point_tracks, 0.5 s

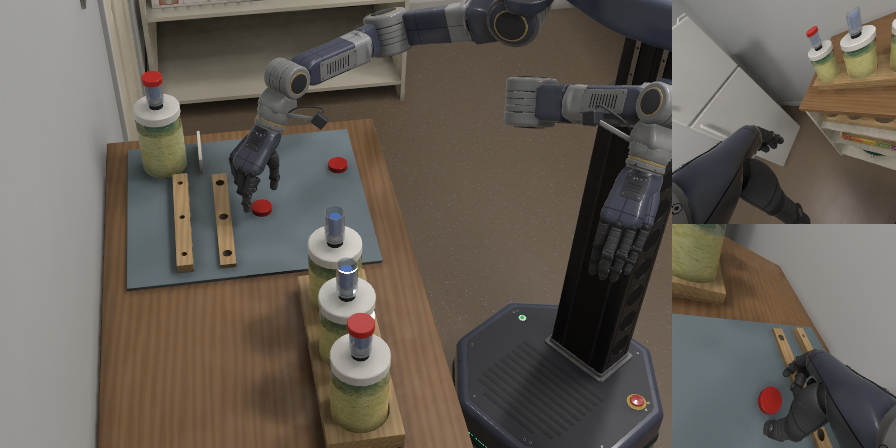R -150 -58 1917, 0 74 67, -61 54 -59, 46, tips 15 6 125, 17 89 126, 5 45 89, -10 40 67, -22 39 60. L 437 36 1552, 1 74 68, 49 -59 64, 96, tips 15 12 123, 21 -106 124, 4 -106 125, -13 -107 122, -28 -104 102. Base. Camera 2158, 0 -74 -67
0: (255.8, 145.4, 1.836)
1: (269.9, 185.1, 1.936)
2: (248.3, 202.3, 1.897)
3: (0.015, 0.006, 0.125)
4: (0.017, 0.089, 0.126)
5: (0.005, 0.045, 0.089)
6: (-0.010, 0.040, 0.067)
7: (-0.022, 0.039, 0.060)
10: (622.4, 188.5, 1.471)
11: (618.9, 224.1, 1.589)
12: (596.4, 268.1, 1.515)
13: (0.015, 0.012, 0.123)
14: (0.021, -0.106, 0.124)
15: (0.004, -0.106, 0.125)
16: (-0.013, -0.107, 0.122)
17: (-0.028, -0.104, 0.102)
base: (0.000, 0.000, 0.000)

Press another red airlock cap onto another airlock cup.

0: (256.1, 145.4, 1.836)
1: (278.3, 178.7, 1.951)
2: (240.0, 209.1, 1.883)
3: (0.015, -0.011, 0.123)
4: (0.023, 0.106, 0.124)
5: (0.006, 0.106, 0.125)
6: (-0.010, 0.040, 0.066)
7: (-0.021, 0.039, 0.059)
10: (622.4, 188.5, 1.471)
11: (618.8, 224.1, 1.590)
12: (596.4, 268.1, 1.515)
